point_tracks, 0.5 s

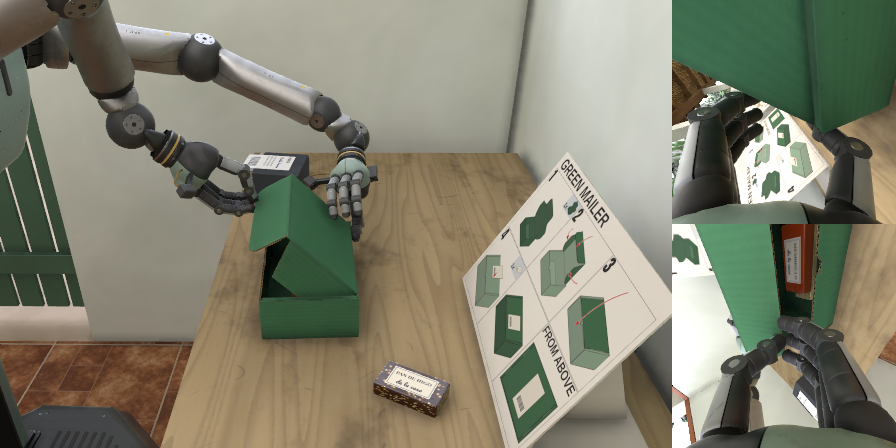R -157 -46 1117, 76 49 43, -64 67 37, 0, tips 0 -6 144, 23 2 146, 0 8 147, -23 3 145. L 28 -5 1174, -2 76 -65, 27 63 73, 50, tips 0 35 145, 23 -33 146, 0 -33 146, -23 -33 147. Base. Camera 1465, 0 -87 -50
0: (189.5, 161.4, 1.066)
1: (250.5, 193.5, 1.113)
2: (243.8, 201.2, 1.121)
3: (0.000, -0.006, 0.144)
4: (0.023, 0.002, 0.146)
5: (0.000, 0.008, 0.147)
6: (-0.023, 0.003, 0.145)
10: (350.2, 175.2, 1.252)
11: (354.5, 232.1, 1.199)
12: (345.0, 208.5, 1.148)
13: (0.000, 0.035, 0.145)
14: (0.023, -0.033, 0.146)
15: (0.000, -0.033, 0.146)
16: (-0.023, -0.033, 0.147)
base: (0.000, 0.000, 0.000)

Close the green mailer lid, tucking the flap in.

0: (193.3, 170.6, 1.075)
1: (255.0, 200.0, 1.121)
2: (248.6, 207.9, 1.128)
3: (0.000, -0.002, 0.142)
4: (0.023, 0.000, 0.146)
5: (0.000, 0.004, 0.145)
6: (-0.023, 0.002, 0.145)
10: (350.0, 175.9, 1.252)
11: (354.0, 232.8, 1.199)
12: (344.2, 209.4, 1.149)
13: (0.000, 0.034, 0.146)
